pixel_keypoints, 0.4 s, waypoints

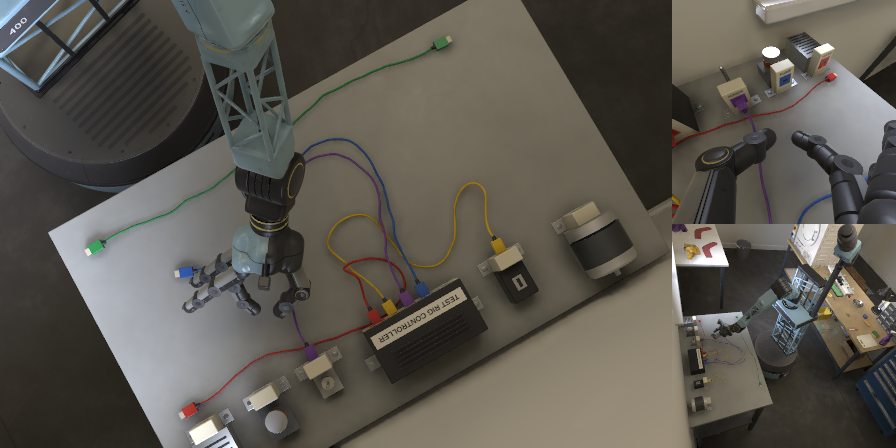R -117 137 1399, -7 77 63, -100 -9 0, 20, tips 0 -23 176, 30 125 157, 0 20 178, -30 125 157. Base. Camera 1486, 0 -8 -100

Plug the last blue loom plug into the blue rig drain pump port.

R427534499415608503393587504t500499500i500500500m500501500r500500500 B500500500
